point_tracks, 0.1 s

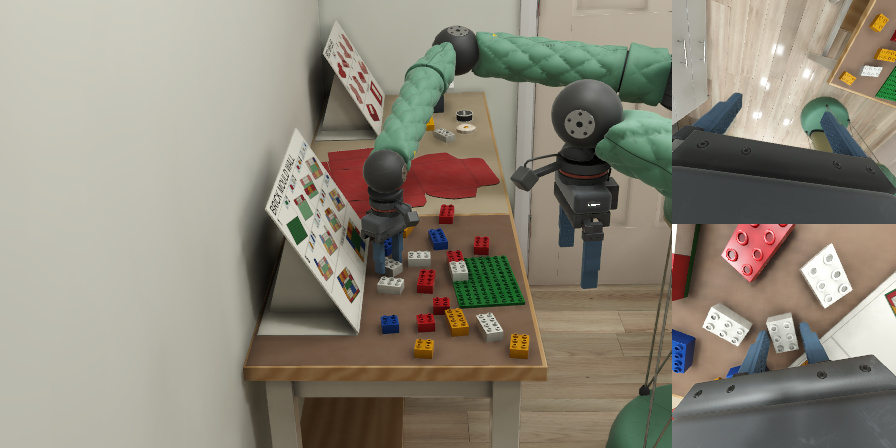R 111 81 1833, 6 90 44, -69 35 -63, 43. L 333 47 1203, 6 90 43, -1 -43 90, 110. Camera 894, -6 -90 -43
0: (385.7, 210.1, 1.780)
1: (397.5, 256.0, 1.853)
2: (377.9, 267.6, 1.813)
10: (581.5, 176.7, 1.151)
11: (564.6, 235.9, 1.262)
12: (589.2, 280.1, 1.144)

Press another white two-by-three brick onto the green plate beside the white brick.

0: (385.8, 210.0, 1.780)
1: (397.6, 256.0, 1.853)
2: (377.9, 267.5, 1.813)
10: (581.9, 176.6, 1.151)
11: (564.9, 235.9, 1.261)
12: (589.4, 280.0, 1.144)
